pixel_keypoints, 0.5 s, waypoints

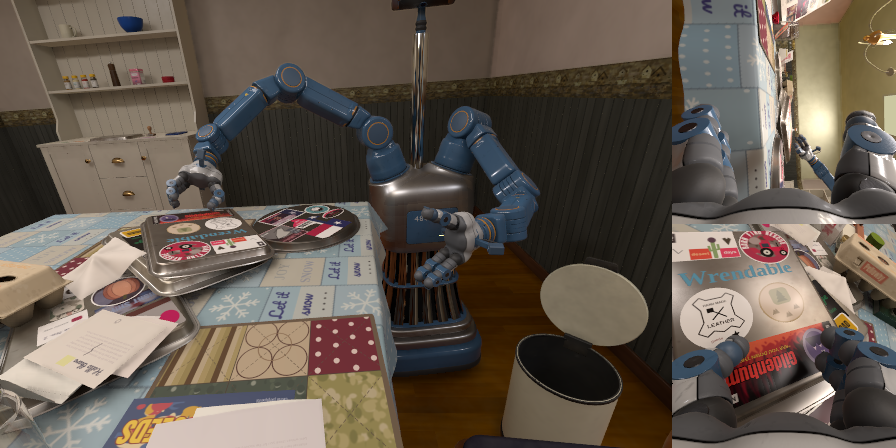R -365 -61 814, -1 85 -53, -97 -15 -21, 66, tips 0 -45 116, 15 43 117, -15 44 117. L 184 45 622, -91 21 -37, -6 -92 -37, 115, tips 0 72 116, 15 -71 118, -15 -71 118. Camera 1092, -6 -92 -38

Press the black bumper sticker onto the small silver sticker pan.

R369419506376475506340468507t500501500i500500500m499499500 L637512500t500500501i500500500m500500500
